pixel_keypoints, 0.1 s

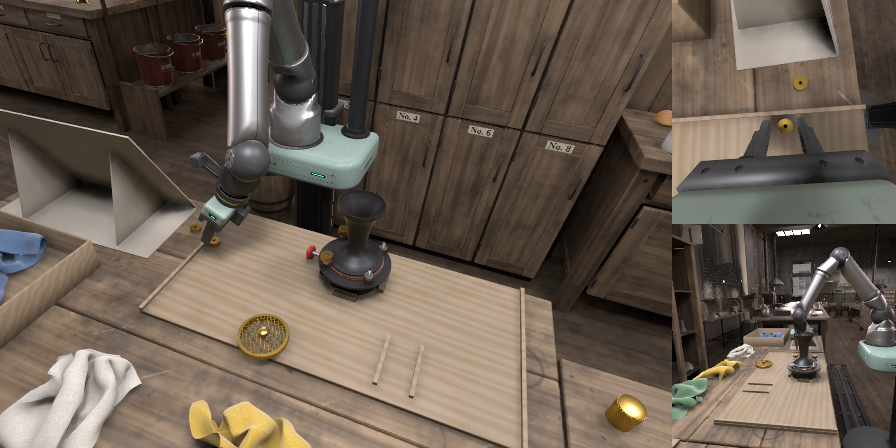R -263 16 851, -48 58 65, 33 -57 75, 39. Camera 610, 6 -78 -62

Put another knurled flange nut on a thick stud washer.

R395466512370530511386506511
